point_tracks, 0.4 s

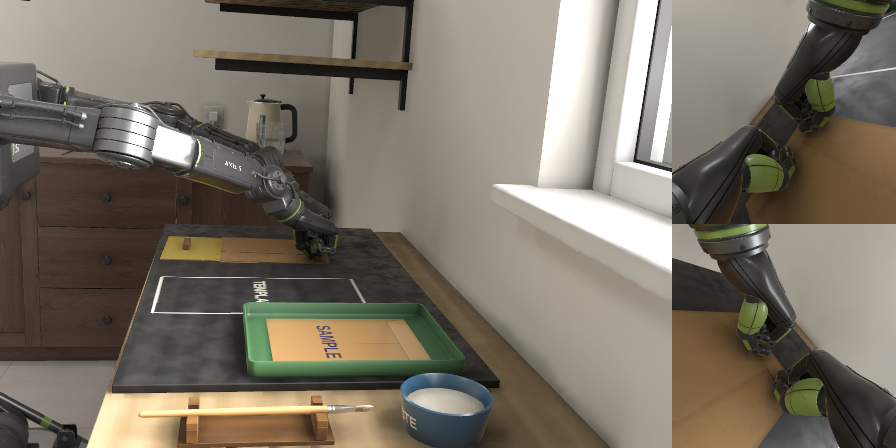R -39 85 1448, 8 95 30, 82 -23 52, 0, tips 34 65 102, 21 42 63, 5 40 64, -10 38 59, -22 37 55. L -49 62 1539, 7 98 19, -93 0 36, 0, tips 35 -64 102, 21 -42 63, 5 -40 64, -10 -38 59, -22 -37 55. Base. Camera 413, 6 -97 -22
0: (310.6, 208.2, 1.412)
1: (311.5, 265.9, 1.443)
2: (319.7, 263.3, 1.453)
3: (0.034, 0.065, 0.102)
4: (0.021, 0.042, 0.063)
5: (0.005, 0.040, 0.064)
6: (-0.010, 0.038, 0.059)
7: (-0.022, 0.037, 0.055)
10: (308.1, 197.0, 1.516)
11: (308.3, 251.7, 1.542)
12: (316.8, 251.9, 1.535)
13: (0.035, -0.064, 0.102)
14: (0.021, -0.042, 0.063)
15: (0.005, -0.040, 0.064)
16: (-0.010, -0.038, 0.059)
17: (-0.022, -0.037, 0.055)
base: (0.000, 0.000, 0.000)

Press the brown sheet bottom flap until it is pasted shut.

0: (310.8, 218.2, 1.416)
1: (310.6, 276.1, 1.444)
2: (318.8, 273.8, 1.454)
3: (0.034, 0.054, 0.112)
5: (0.005, 0.040, 0.065)
6: (-0.010, 0.037, 0.059)
10: (307.1, 200.5, 1.538)
11: (306.4, 254.1, 1.566)
12: (314.8, 254.4, 1.559)
13: (0.037, -0.057, 0.109)
17: (-0.021, -0.037, 0.055)
base: (0.000, 0.000, -0.001)
